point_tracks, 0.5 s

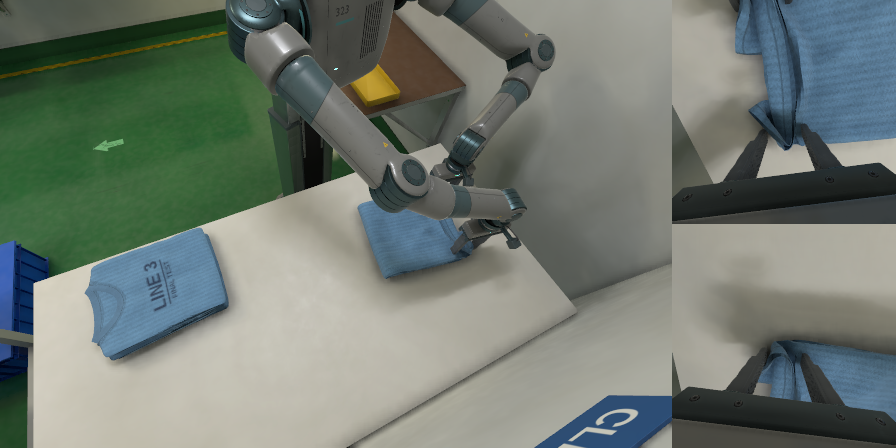R 423 77 1002, -5 48 87, -96 21 -17, 62. L 366 -101 1097, -5 48 87, -96 21 -17, 62. Base. Camera 921, 5 -49 -87
0: (480.4, 229.5, 0.897)
1: (474.2, 243.6, 1.009)
2: (452.1, 249.1, 0.994)
10: (449.1, 174.4, 0.992)
11: (426.1, 197.3, 1.090)
12: (446.6, 193.0, 1.104)
base: (0.000, 0.000, 0.000)

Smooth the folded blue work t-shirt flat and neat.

0: (491.8, 225.7, 0.894)
1: (484.6, 240.4, 1.006)
2: (462.5, 245.9, 0.992)
10: (459.3, 170.8, 0.989)
11: (435.4, 194.1, 1.087)
12: (455.8, 189.7, 1.101)
